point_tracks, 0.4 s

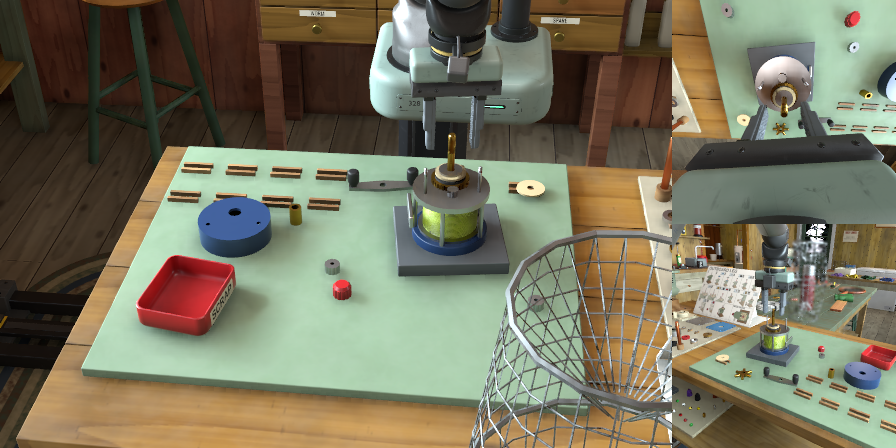R 152 -113 1286, 3 80 59, -100 3 1, 47. Base. Camera 855, -3 -80 -59
0: (455.2, 53.2, 1.214)
1: (476.9, 136.0, 1.285)
2: (425.7, 137.4, 1.286)
base: (0.000, 0.000, 0.000)

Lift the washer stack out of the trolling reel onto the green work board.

0: (453.7, 83.6, 1.239)
1: (475.2, 163.2, 1.310)
2: (424.9, 164.6, 1.311)
